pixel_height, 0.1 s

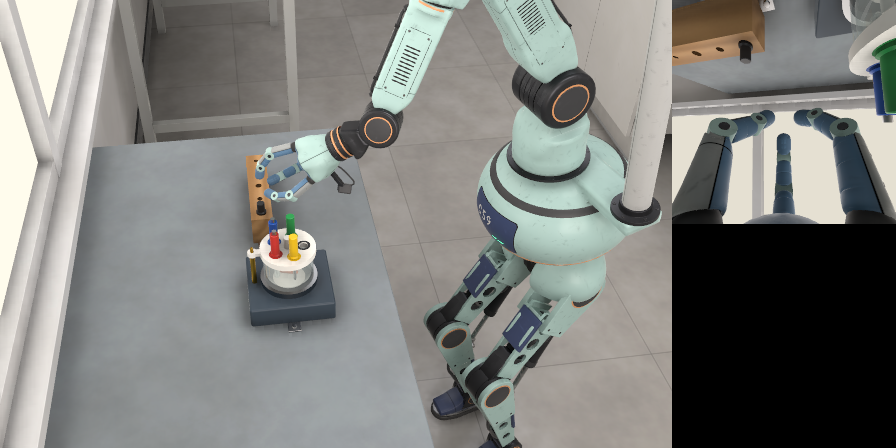R -129 920 1180, -83 56 4, -34 -43 -84, 26, tips 0 -21 147, 19 11 146, -18 10 146. Base. Camera 1109, 0 66 75, 100 0 0

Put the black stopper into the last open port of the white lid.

R263182159501511497499t500500500i501500500m500500500 B500500500
